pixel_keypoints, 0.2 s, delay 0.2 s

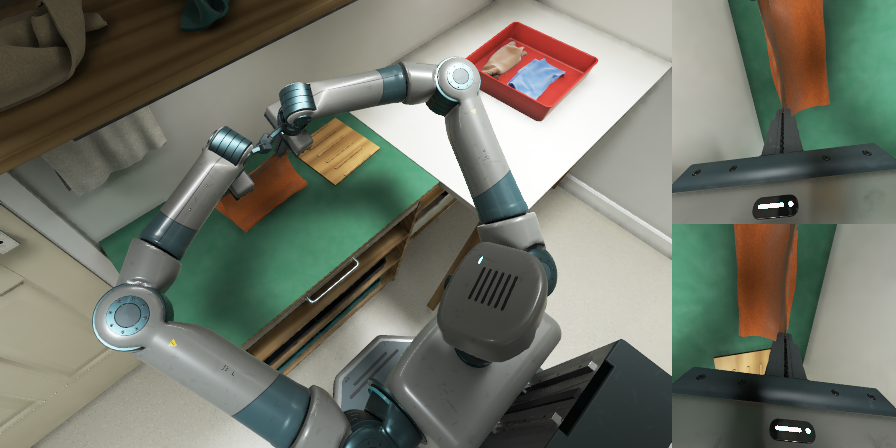R -154 -203 1029, -29 19 94, -60 -80 -2, 3. L -282 -92 962, -30 20 93, 60 80 2, 2. Base. Camera 903, 0 -52 -85

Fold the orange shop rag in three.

R445368543439396539433383536 L388427544388450540381436538 B500500500
